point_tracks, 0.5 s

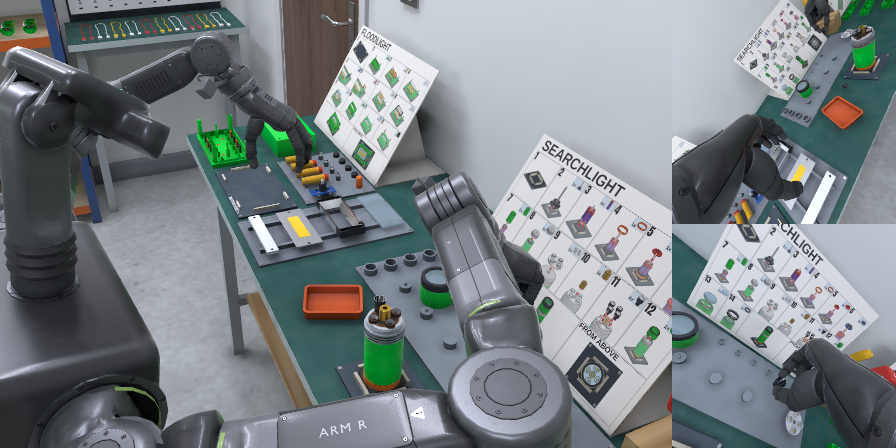R 229 120 916, -1 85 52, 93 -19 32, 4, tips 15 33 125, 16 61 125, 6 44 65, -10 42 58, -22 41 53. L -108 -111 1177, 1 85 53, -99 -7 13, 68, tips 15 -5 125, 21 -89 126, 4 -88 125, -12 -89 122, -28 -91 109. Base. Camera 1533, 0 -85 -53
0: (508.5, 236.1, 0.854)
1: (489.1, 309.1, 0.912)
2: (503.3, 305.3, 0.920)
3: (0.015, 0.033, 0.125)
4: (0.016, 0.061, 0.125)
5: (0.006, 0.044, 0.065)
6: (-0.010, 0.042, 0.058)
7: (-0.022, 0.041, 0.053)
10: (271.9, 99.9, 1.114)
11: (252.2, 160.9, 1.183)
12: (299.5, 163.8, 1.171)
13: (0.015, -0.005, 0.125)
14: (0.021, -0.089, 0.126)
15: (0.004, -0.088, 0.125)
16: (-0.012, -0.089, 0.122)
17: (-0.028, -0.091, 0.109)
base: (0.000, 0.000, 0.000)

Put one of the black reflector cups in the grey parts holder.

0: (547.5, 281.6, 0.903)
1: (528.9, 347.4, 0.963)
2: (540.0, 344.0, 0.970)
3: (0.016, 0.039, 0.122)
4: (0.017, 0.055, 0.124)
6: (-0.010, 0.041, 0.059)
7: (-0.021, 0.041, 0.053)
10: (272.2, 100.0, 1.114)
11: (252.5, 160.9, 1.183)
12: (299.7, 163.9, 1.172)
